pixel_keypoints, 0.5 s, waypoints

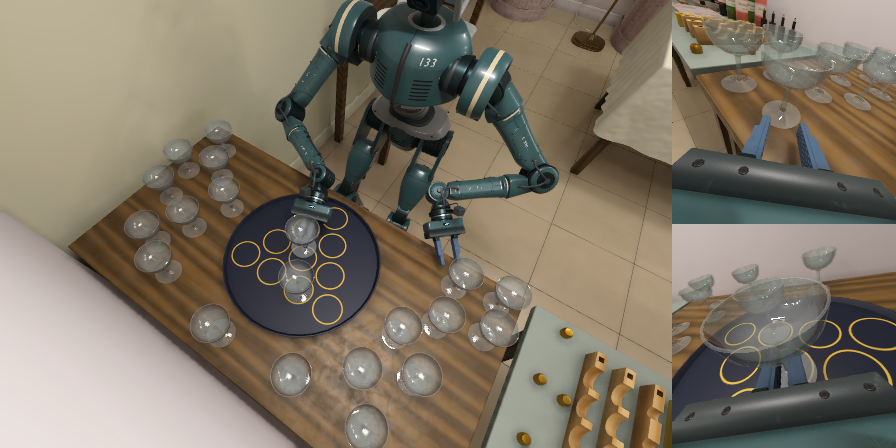R -98 55 977, -27 95 -15, -96 -26 12, 10. L 339 109 995, 13 98 -16, -99 11 -10, 38. Base. Camera 937, 3 -51 -86

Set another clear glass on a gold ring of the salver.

R477480504468538504461536503 L609513484
